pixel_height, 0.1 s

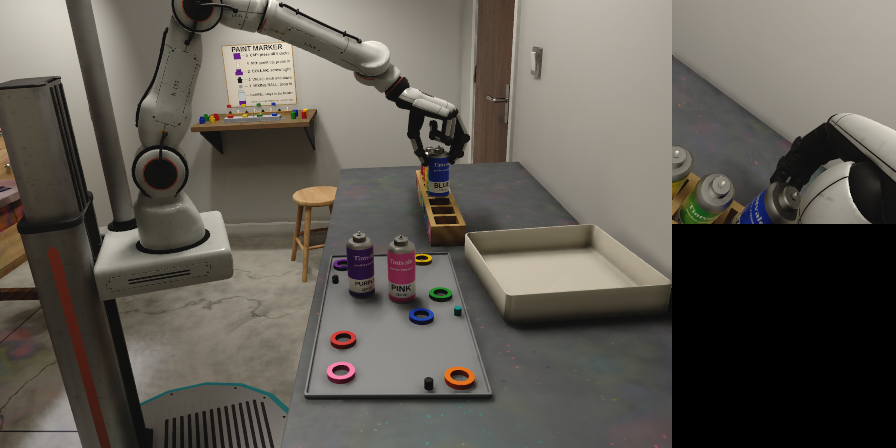R 241 345 1333, 11 99 -2, 99 -12 -7, 43, tips 22 33 176, 34 98 178, 9 97 178, -15 61 79, -31 60 72. Base. Camera 517, -2 36 93, 100 6 0

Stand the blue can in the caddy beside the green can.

R438158168501500499485t501518496i499492498m500491497r500500500l501500500 B500500500
